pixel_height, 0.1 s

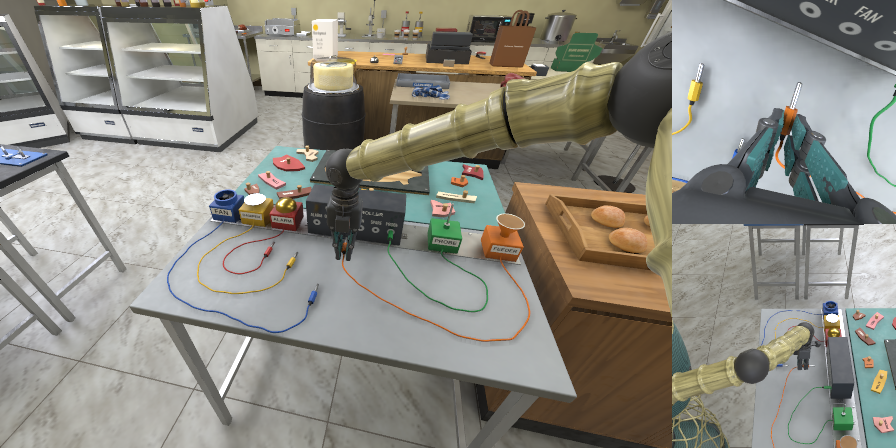R 22 536 587, 0 100 -1, 99 -1 -15, 13. Camera 616, 0 61 79, 100 0 0

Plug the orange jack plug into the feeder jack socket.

R340241075501503500487
